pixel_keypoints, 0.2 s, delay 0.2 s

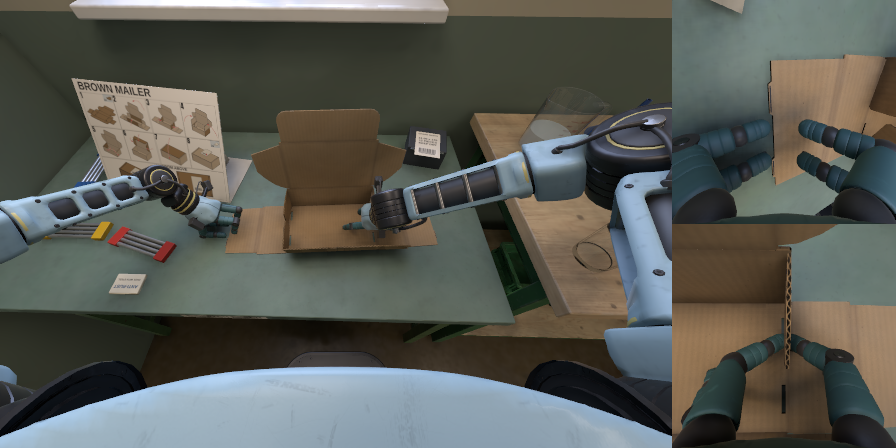R 102 -13 673, -1 6 100, 100 -5 1, 0, tips 19 -4 130, 19 8 130, -19 70 129, -19 -76 124. L -284 18 675, 46 47 76, 89 -28 -37, 23, tips 19 20 109, 19 -19 108, -19 -20 108, -19 20 109. Base. Head 0 57. Camera 579, 0 -54 -84

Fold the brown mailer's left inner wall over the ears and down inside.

R543486512532493510539492510t499524485i500462469m500494502r500500500 L366475502410504500397511504t500500500i500498501m500499501r500500499 B500500500 E500500
